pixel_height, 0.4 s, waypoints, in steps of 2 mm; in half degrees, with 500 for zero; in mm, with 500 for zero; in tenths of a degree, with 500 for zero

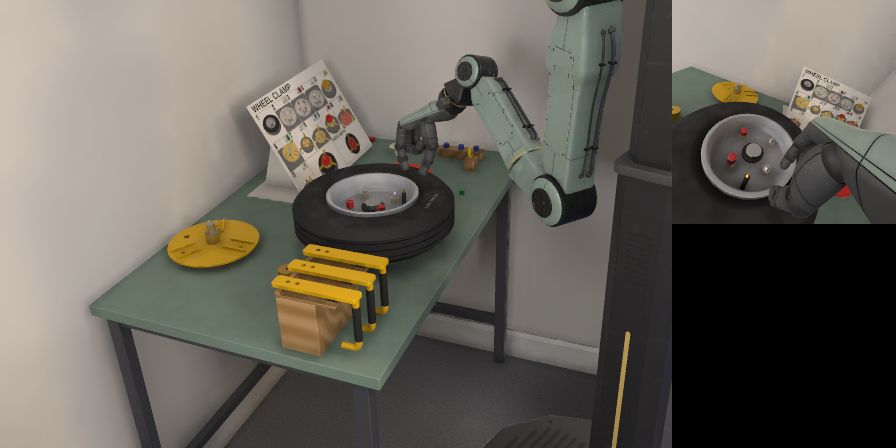R 122 724 1603, -13 98 -14, -74 -1 68, 16, tips 20 32 149, 20 81 150, 8 53 90, -13 49 80. Base. Camera 1647, -4 47 88, 100 8 0

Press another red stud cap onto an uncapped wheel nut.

R412165461500500500499t500500500i500500501m500500500r500500500 B584501516
